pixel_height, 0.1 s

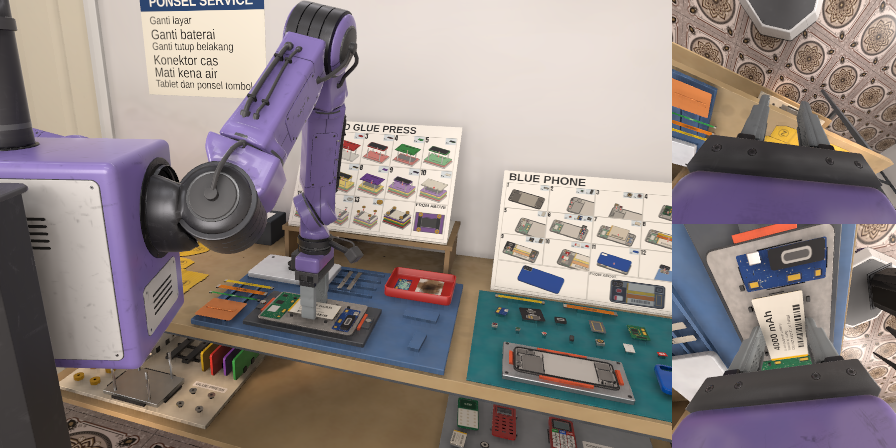R -38 483 909, -1 100 0, -32 0 -95, 57. L -452 386 852, 0 100 0, -100 0 2, 40. Camera 527, 0 32 95, 100 -1 0

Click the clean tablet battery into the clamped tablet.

R314304043500500500510 L094270141
